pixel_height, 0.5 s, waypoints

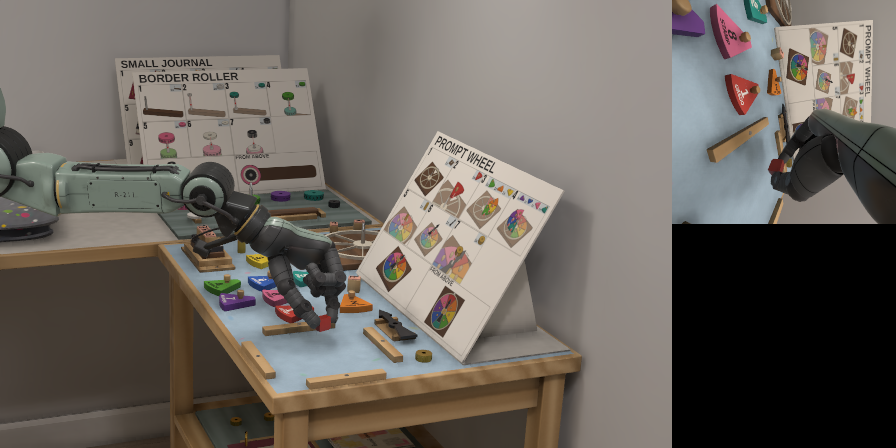R 3 639 1620, 41 75 -51, 78 0 62, 6, tips 20 37 148, 21 73 150, 8 52 86, -13 49 75. Base. Camera 690, 1 29 96, 100 -4 0

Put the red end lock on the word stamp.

R288277076500509500494t502519494i503482494m500500492r500501494 B500500500
